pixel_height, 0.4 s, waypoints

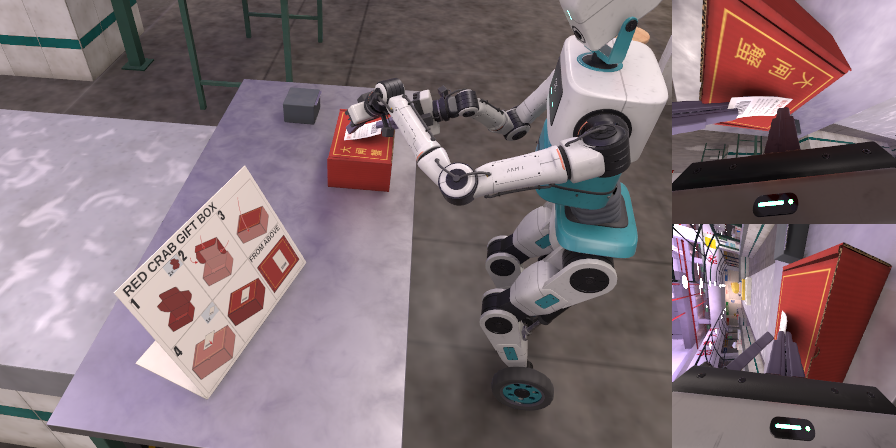R 134 844 1326, -92 37 12, 37 93 -5, 0. L 45 838 1304, -35 76 55, -84 0 -54, 0. Base. Camera 981, 0 69 73, 100 0 0

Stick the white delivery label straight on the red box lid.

R381130122500500500513 L349128118500500501500
